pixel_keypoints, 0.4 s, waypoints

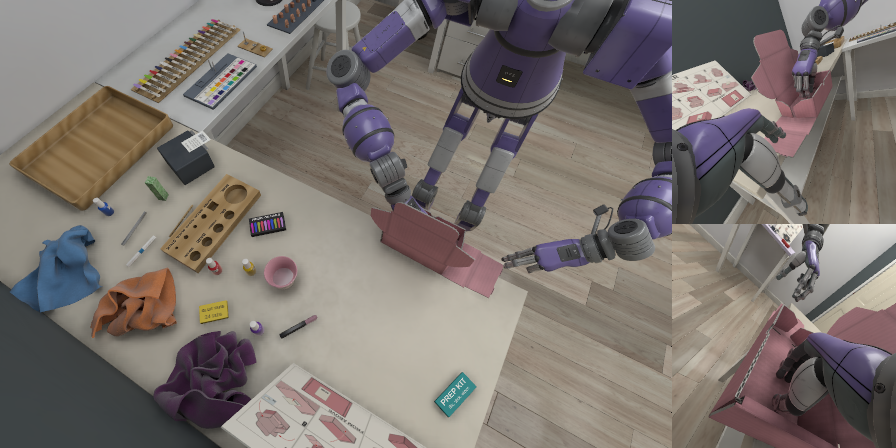R 205 32 1006, -6 62 79, 79 51 -34, 24, tips 14 27 124, 23 65 125, 7 68 125, -10 40 66. L 488 90 936, -20 30 93, 96 -13 24, 93, tips 15 7 125, 24 -101 126, 6 -102 126, -10 -40 65. Base. Camera 1700, -2 -48 -88

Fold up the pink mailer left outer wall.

R580477516561510518579526513t504486502i500506501m500500500r500500500 L732543521710566511677559515t500495500i500501500m500506500r500500501 B500500500
